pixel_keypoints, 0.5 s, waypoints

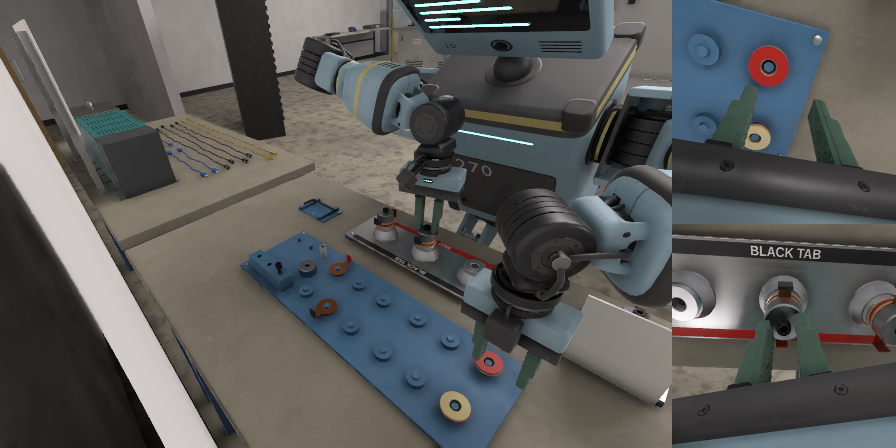R 185 -1 674, 7 83 55, -85 -23 47, 21. L 218 184 440, 8 84 54, 68 35 -65, 48. Base. Camera 1347, -7 -84 -54

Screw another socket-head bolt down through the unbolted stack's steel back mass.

R595416499596494524583503474 L683608500690730500638682500 B500500500
